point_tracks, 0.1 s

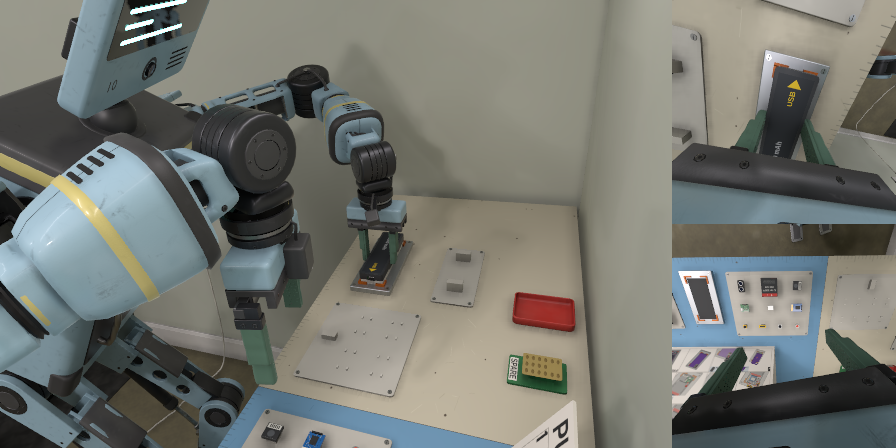R -60 115 533, 10 88 47, 15 -48 87, 110. L 91 65 1033, 10 88 47, -93 -8 36, 48. Camera 590, -10 -88 -47
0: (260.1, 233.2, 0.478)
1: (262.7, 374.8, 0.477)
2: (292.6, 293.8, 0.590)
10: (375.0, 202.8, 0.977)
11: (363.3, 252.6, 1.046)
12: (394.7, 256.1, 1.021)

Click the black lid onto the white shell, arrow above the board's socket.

0: (260.1, 233.3, 0.478)
1: (262.7, 374.9, 0.477)
2: (292.6, 293.9, 0.590)
10: (375.2, 206.8, 0.982)
11: (365.7, 256.5, 1.048)
12: (392.7, 259.5, 1.027)
